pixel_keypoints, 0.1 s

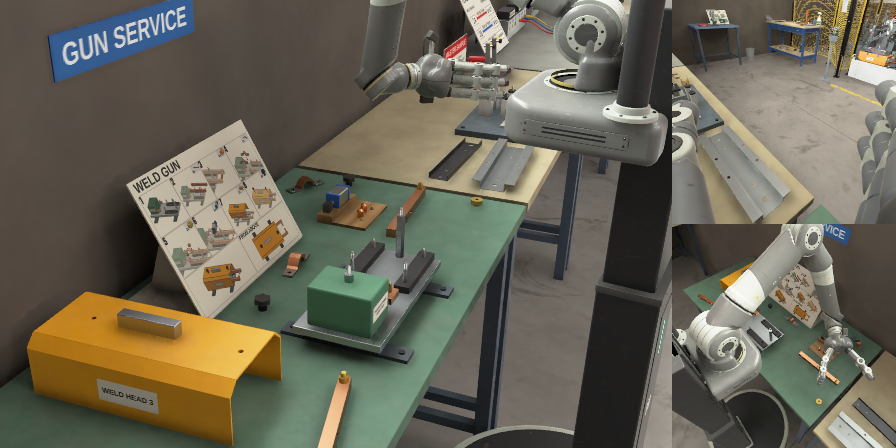R 338 -362 2015, 89 -12 43, 45 39 -81, 152, tips 0 -92 176, 30 90 178, 0 90 178, -30 90 178. Base. Camera 851, 0 -91 -42

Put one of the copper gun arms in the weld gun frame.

R598280501622266500660301501t500506500i500494500m500494500r500494500 B500500500
